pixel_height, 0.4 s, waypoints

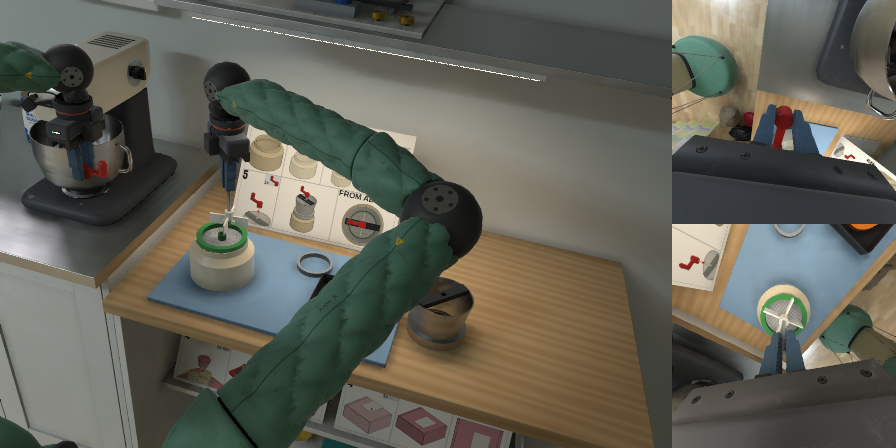R -163 629 1076, 0 100 0, 49 0 -87, 7. L -448 618 1061, 0 100 0, 28 0 96, 23. Camera 872, 5 55 83, 100 -9 0

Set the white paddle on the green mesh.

R220186236500500500493 L083170255500500500477
